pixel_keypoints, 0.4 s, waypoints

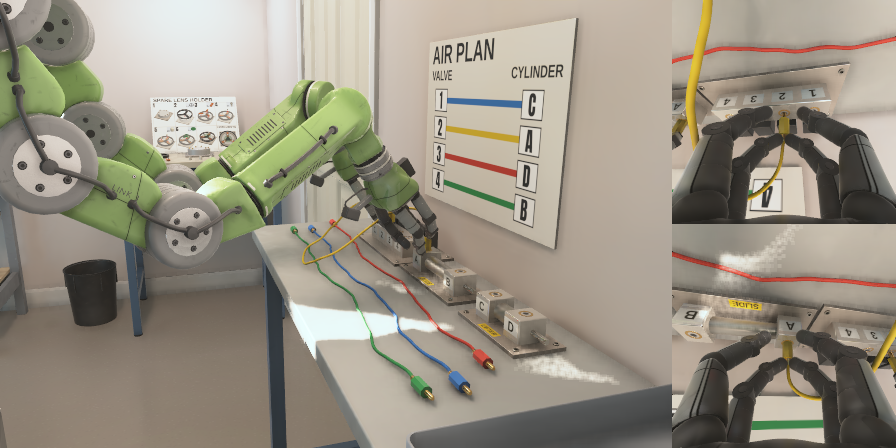R 143 24 946, 51 74 44, -46 -20 87, 27, tips 18 -21 146, 18 21 146, -18 13 147, -18 -4 147. L 92 -29 1113, 53 80 27, -10 -25 96, 26, tips 18 21 147, 18 -21 146, -18 -8 147, -18 9 147. Base. Camera 321, -1 -97 -24

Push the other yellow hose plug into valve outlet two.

R549440500591524497573514502t500500500i500500500m500453464r500544461 L513408501542478499545486504t500500501i500500500m500546462r500453462 B500500500
